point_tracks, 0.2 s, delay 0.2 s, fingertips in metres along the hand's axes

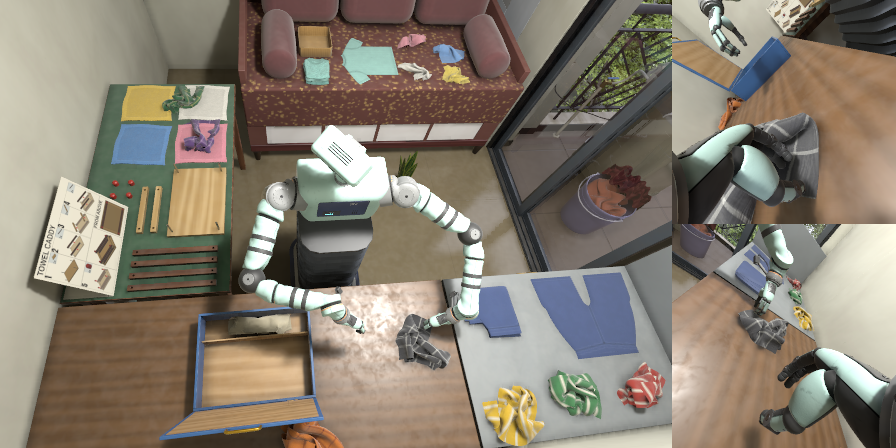R 60 383 1398, -10 45 89, 91 40 -11, 41, tips 13 13 104, 18 66 105, 4 66 105. L 398 422 1568, -11 46 88, 92 -28 26, 27, tips 13 -19 104, 18 -59 105, 4 -59 105. Base. Camera 1580, 9 -45 -89
0: (355.5, 317.2, 1.292)
1: (343.6, 321.0, 1.401)
2: (358.2, 327.9, 1.395)
3 thumb: (0.013, 0.013, 0.104)
4 index: (0.018, 0.066, 0.105)
5 middle: (0.004, 0.066, 0.105)
10: (439.2, 316.2, 1.463)
11: (433.7, 320.9, 1.575)
12: (424.3, 324.8, 1.562)
13 thumb: (0.013, -0.019, 0.104)
14 index: (0.018, -0.059, 0.105)
15 middle: (0.004, -0.059, 0.105)
base: (0.000, 0.000, 0.000)

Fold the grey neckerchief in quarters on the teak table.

0: (355.5, 317.2, 1.292)
1: (343.5, 321.0, 1.401)
2: (358.3, 327.9, 1.395)
5 middle: (0.003, 0.066, 0.105)
10: (438.3, 316.8, 1.472)
11: (432.9, 321.5, 1.584)
12: (423.5, 325.4, 1.572)
